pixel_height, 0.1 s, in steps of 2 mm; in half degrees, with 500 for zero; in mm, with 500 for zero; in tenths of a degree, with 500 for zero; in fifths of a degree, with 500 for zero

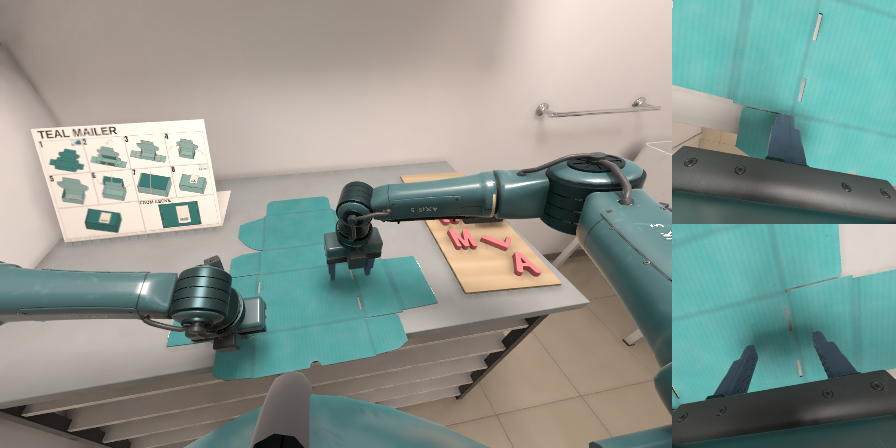R 32 475 376, -2 100 10, 99 0 17, 70. L -177 481 237, -5 97 25, 99 1 17, 0. Base. Head -9 41. Camera 1360, 0 66 75, 100 0 0

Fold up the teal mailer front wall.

R335265440504500501500 L251354438507500501501 B500500500
